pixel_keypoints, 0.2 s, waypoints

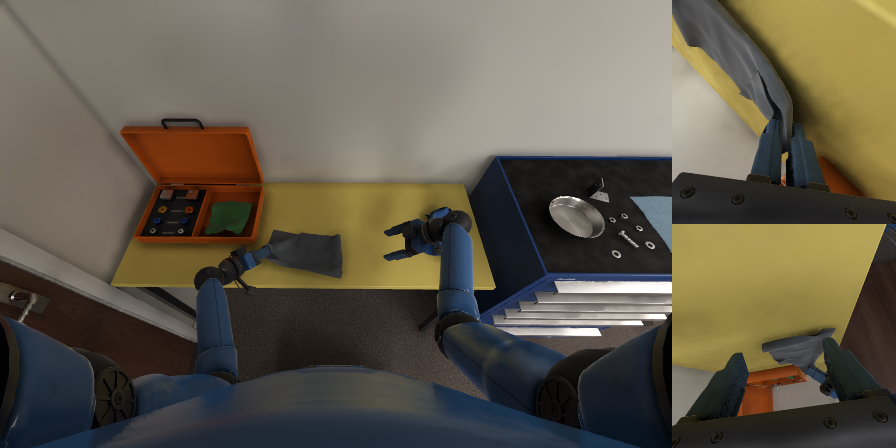R 173 68 904, -71 30 63, -12 84 -53, 79. L -245 95 947, 44 -26 86, -80 32 51, 12. Base. Head 0 57. Camera 887, 0 -54 -84

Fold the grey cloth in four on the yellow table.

R578515491547514494547551500 L402560499424543502432538496 B500500500
